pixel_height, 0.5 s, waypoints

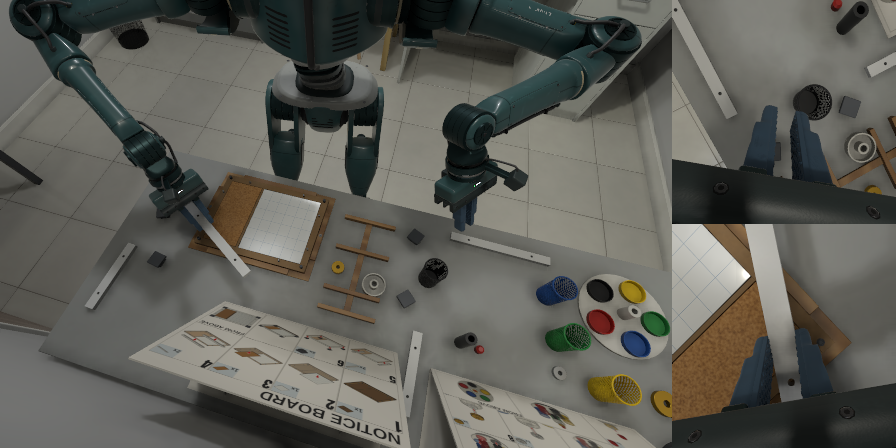R -320 701 361, 30 90 -32, -73 0 -68, 21. L 264 570 296, 24 91 -34, -82 1 -57, 14. Base. Camera 775, 1 89 45, 100 -1 0

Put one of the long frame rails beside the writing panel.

R206220069500459501479 L463221206 B500500500
